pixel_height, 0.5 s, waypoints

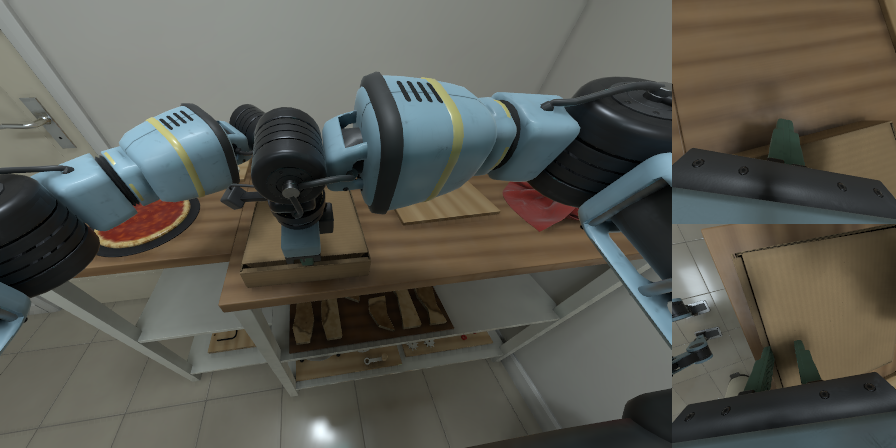R -52 306 259, -3 97 25, -11 -25 96, 29. L -107 336 492, 15 89 44, 95 -1 -31, 0. Base. Camera 374, 0 68 73, 100 0 0

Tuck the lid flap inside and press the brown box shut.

R306254057471501497498 L294189037500500500500 B500500500
